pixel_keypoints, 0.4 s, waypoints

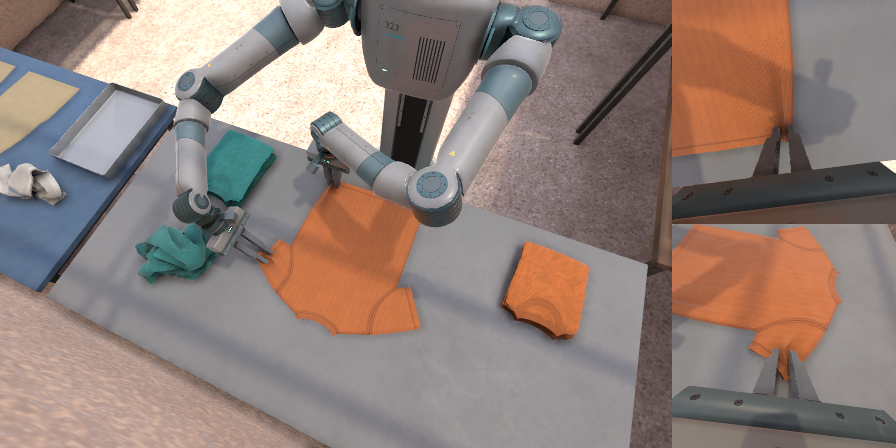R -207 93 1024, 58 53 63, -39 85 -35, 20. L -7 -133 1115, 6 41 91, -92 -34 21, 14. Base. Camera 979, -6 -40 -91

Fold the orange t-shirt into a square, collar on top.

R398515502431540499427552504 L496407500495436499503440501 B501500500
